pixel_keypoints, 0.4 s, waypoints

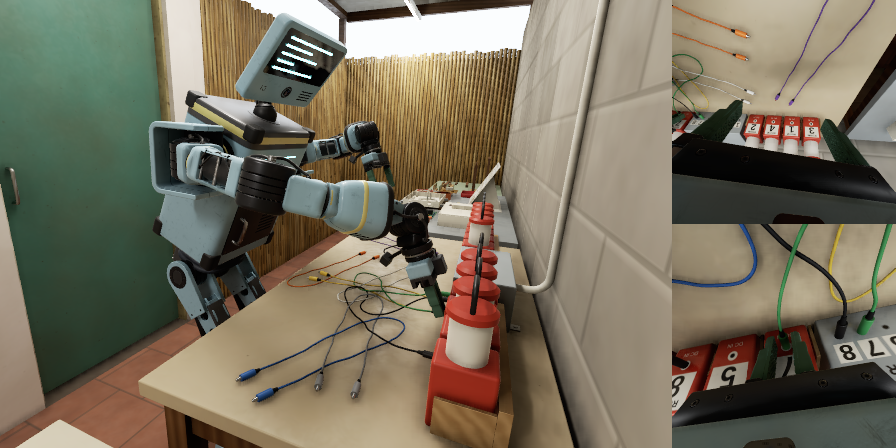R 226 185 769, 35 93 6, 39 -21 90, 21. L 176 -142 1296, 31 95 -2, 61 -18 77, 110. Base. Camera 413, 3 -97 -25

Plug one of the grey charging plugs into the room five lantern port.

R571524491588606488591595487 L536396500 B500500500
